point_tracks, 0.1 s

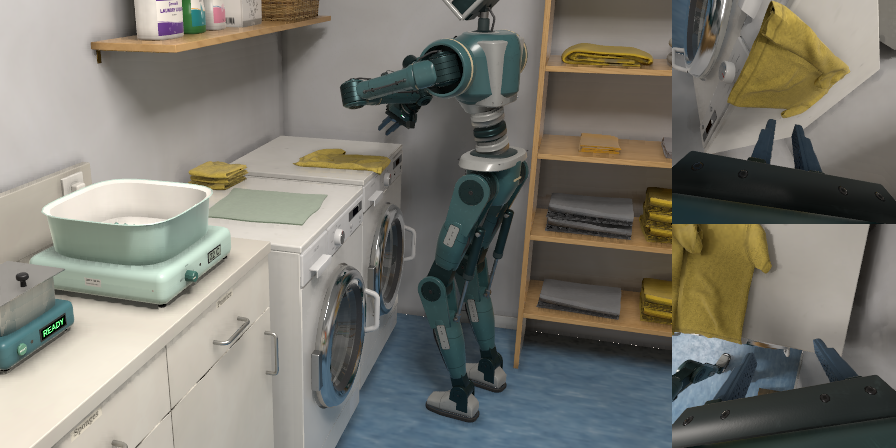R 222 -427 2934, -33 84 43, -12 -48 87, 79. L 179 -348 2764, -59 50 64, -80 -48 -36, 24. Base. Camera 703, 0 -95 -32
0: (403.0, 85.2, 2.882)
1: (394.2, 118.2, 2.890)
2: (389.5, 109.1, 2.977)
10: (404.7, 108.9, 2.688)
11: (379.0, 125.3, 2.756)
12: (388.3, 131.5, 2.772)
base: (0.000, 0.000, 0.000)

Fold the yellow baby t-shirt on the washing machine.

0: (406.6, 86.9, 2.882)
1: (397.3, 119.6, 2.893)
2: (389.9, 109.5, 2.972)
10: (400.0, 105.9, 2.685)
11: (374.4, 123.1, 2.752)
12: (384.8, 129.2, 2.771)
